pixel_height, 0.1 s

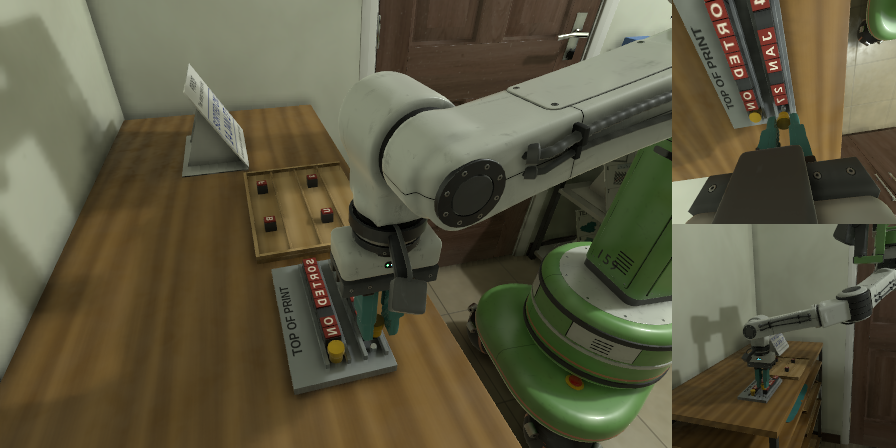R 47 342 286, 0 100 0, 97 0 25, 18. Base. Camera 412, 0 59 81, 100 0 0

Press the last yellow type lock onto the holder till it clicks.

R377321070500500500482 B500500500
